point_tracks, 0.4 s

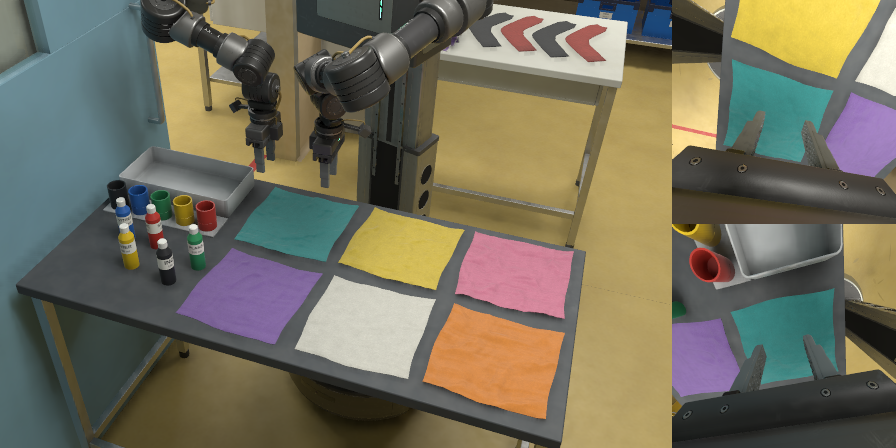R -177 -158 1803, -1 80 60, 34 -56 75, 51. L -18 -117 1752, -1 80 60, -29 57 -77, 50. Base. Camera 1142, 1 -80 -61
0: (262.1, 118.5, 1.731)
1: (258.9, 167.7, 1.777)
2: (270.4, 153.8, 1.830)
10: (328.1, 132.5, 1.680)
11: (323.5, 182.8, 1.725)
12: (332.0, 167.9, 1.779)
base: (0.000, 0.000, 0.000)

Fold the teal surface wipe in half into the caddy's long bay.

0: (262.2, 118.6, 1.731)
1: (258.9, 167.8, 1.776)
2: (270.5, 153.9, 1.829)
10: (324.9, 130.8, 1.689)
11: (319.7, 180.6, 1.736)
12: (329.6, 165.9, 1.788)
